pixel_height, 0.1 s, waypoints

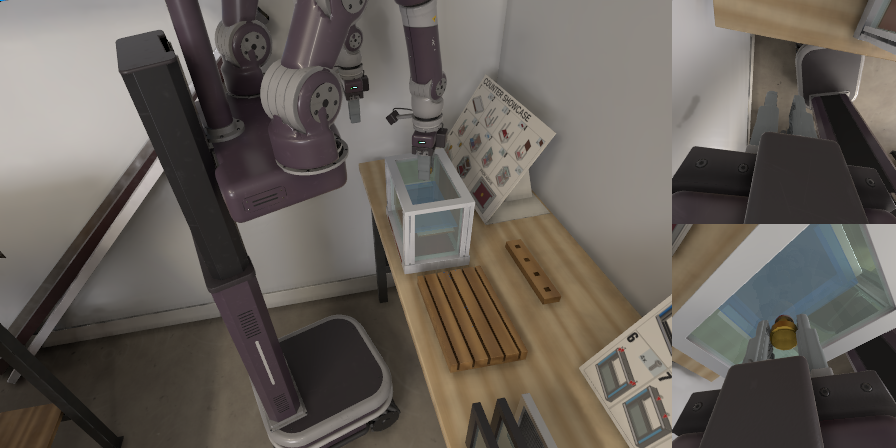R 157 590 887, 0 100 0, -38 0 -93, 28. L -9 550 1151, 0 100 0, 11 0 -99, 16. Base. Camera 813, -7 64 77, 99 12 0

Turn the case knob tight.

R425170224500484500472 L354116263500501500499 B500500500
